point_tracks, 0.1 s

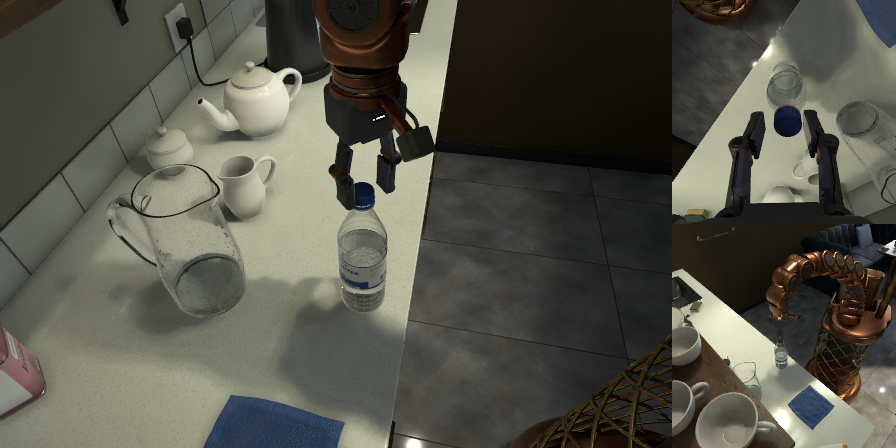R 35 -44 545, 5 69 72, -88 38 -30, 42. Camera 584, -5 -70 -72
0: (364.2, 95.2, 0.459)
1: (387.1, 176.5, 0.555)
2: (342.1, 195.2, 0.536)

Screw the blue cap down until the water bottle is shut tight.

0: (364.1, 95.2, 0.459)
1: (372.9, 182.4, 0.549)
2: (356.9, 189.1, 0.542)
